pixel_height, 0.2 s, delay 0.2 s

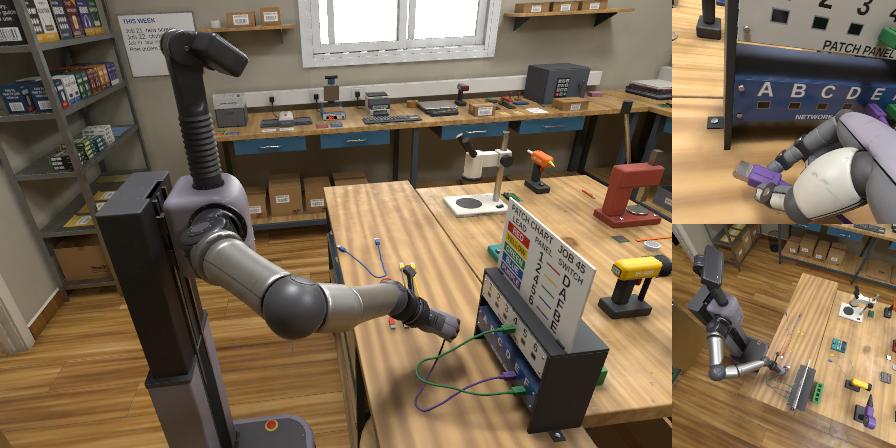R 229 668 712, 29 82 50, 87 0 -50, 3, tips 12 27 104, 14 48 106, 6 38 53, -8 35 47. Base. Camera 737, -2 47 88, 100 4 0

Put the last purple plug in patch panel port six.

R462314155499537501497t503513496i502487495m500500500r500500500
